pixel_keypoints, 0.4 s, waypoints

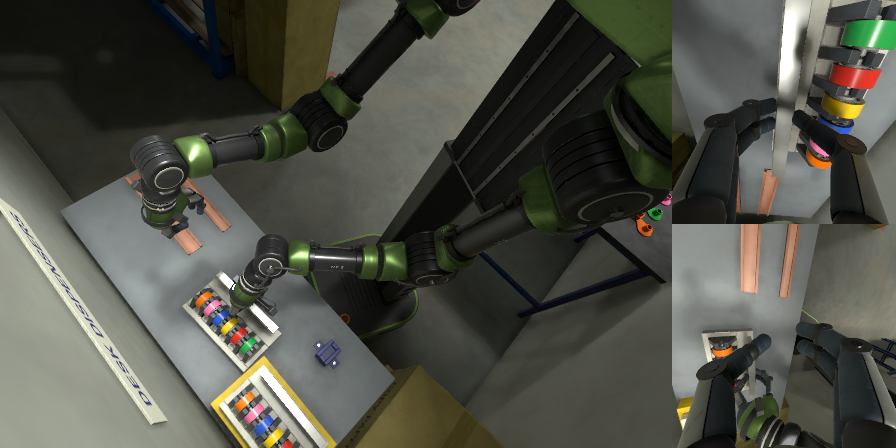R -338 -18 847, 1 12 99, 54 -84 9, 27, tips 0 -23 146, 12 21 146, -12 22 147. L -231 202 962, -21 39 90, -65 63 -43, 14, tips 0 17 144, 12 -15 146, -12 -15 146. Base. Camera 1916, 17 -43 -89

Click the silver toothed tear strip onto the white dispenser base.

R329474500347502500360472500t500500500i500500500m500500500 L410596511408616513413608506t500490497i500510496m500510496 B500500500
